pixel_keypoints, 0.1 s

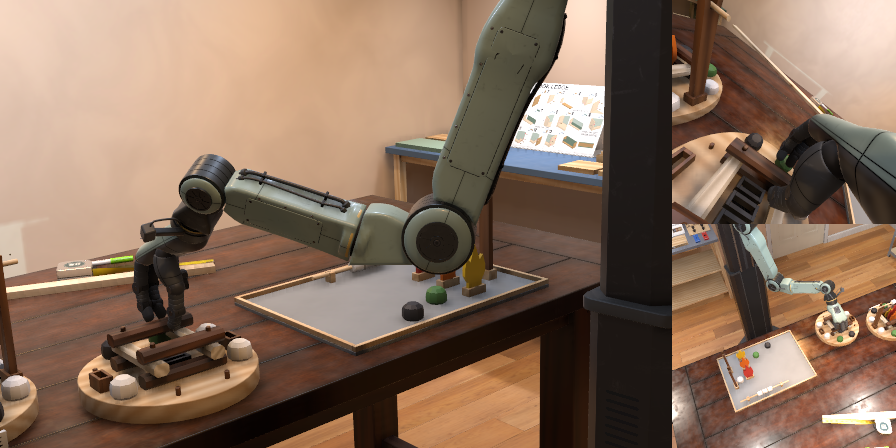R -277 145 1490, 1 97 25, -64 -19 75, 41, tips 19 26 148, 31 86 150, 8 86 150, -14 48 79. Base. Camera 1504, -5 -97 -25

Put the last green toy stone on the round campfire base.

R329511501343625501324611501t500501500i500499500m500500500r500500500
